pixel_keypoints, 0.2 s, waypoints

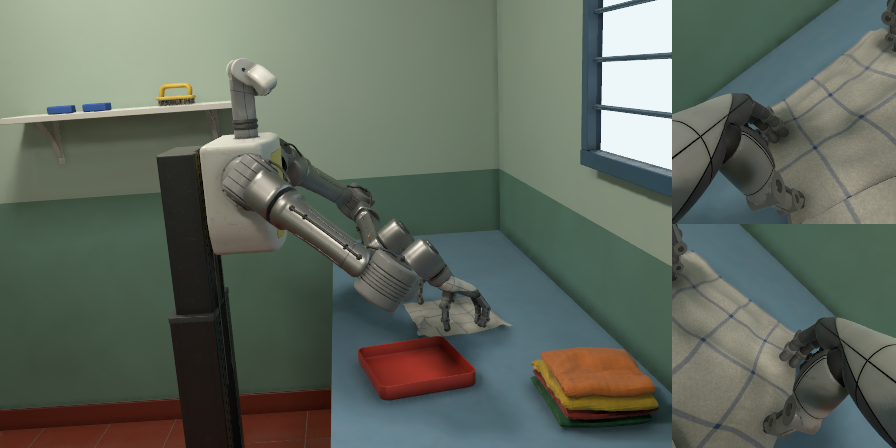R 335 261 1742, 9 97 23, 97 -13 19, 73, tips 11 6 134, 25 95 135, 6 95 135, -11 96 132. L 295 220 1946, 8 97 23, -98 12 -14, 73, tips 11 -6 134, 25 -96 135, 7 -96 135, -12 -96 131. Base. Camera 1482, -7 -97 -22

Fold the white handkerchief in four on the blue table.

R623582500609651501640642500t500500500i500500500m500500500r500500500 L596553500584614501612607500t500500499i500500500m500500500r500500500 B500501500
